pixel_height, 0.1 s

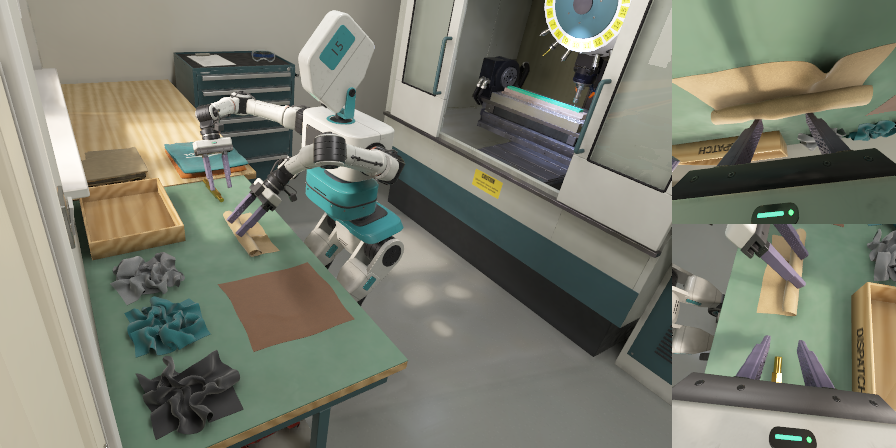R -351 756 1476, 25 87 -43, -87 0 -50, 50. L -262 800 1284, -63 69 -36, 50 0 -87, 79. Base. Camera 837, 4 51 86, 100 -8 0

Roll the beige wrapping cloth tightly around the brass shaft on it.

R220185081500500500500 L239223041500500500500 B500500500
